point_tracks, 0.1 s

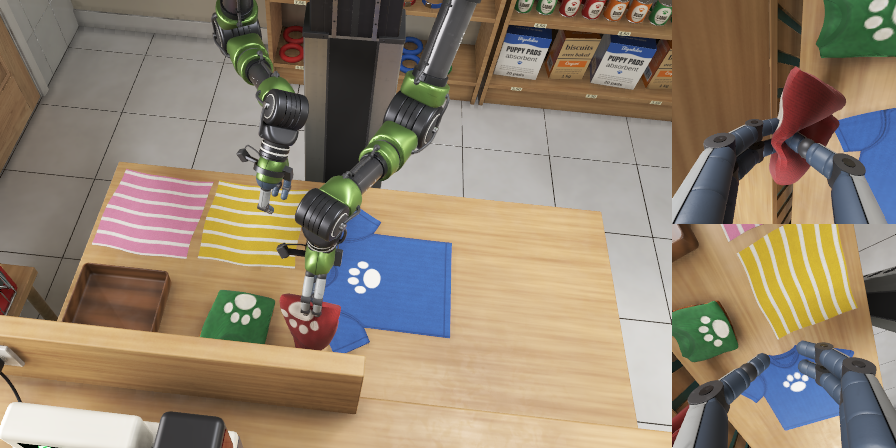R -138 -54 1383, -4 55 83, 40 -76 52, 29, tips 0 -24 146, 12 22 147, -12 22 147. L -46 167 1228, -14 93 35, 13 -33 93, 1, tips 0 8 142, 12 -11 145, -12 -9 144. Base. Camera 1356, 4 -56 -83
0: (271.2, 165.8, 1.283)
1: (268.9, 207.4, 1.370)
2: (278.8, 191.3, 1.396)
3: (0.000, -0.024, 0.146)
4: (0.012, 0.022, 0.147)
5: (-0.012, 0.022, 0.147)
10: (319.8, 251.8, 1.186)
11: (312.9, 303.9, 1.238)
12: (311.1, 308.8, 1.218)
13: (0.000, 0.008, 0.142)
14: (0.012, -0.011, 0.145)
15: (-0.012, -0.009, 0.144)
base: (0.000, 0.000, 0.000)

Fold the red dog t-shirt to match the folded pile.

0: (270.8, 165.4, 1.283)
1: (268.5, 206.9, 1.371)
2: (278.3, 191.0, 1.396)
5: (-0.012, 0.022, 0.146)
10: (319.3, 251.2, 1.186)
11: (312.4, 303.5, 1.237)
12: (310.7, 308.1, 1.218)
13: (0.000, -0.001, 0.138)
14: (0.012, -0.002, 0.141)
15: (-0.012, -0.002, 0.141)
base: (-0.010, -0.054, 0.000)
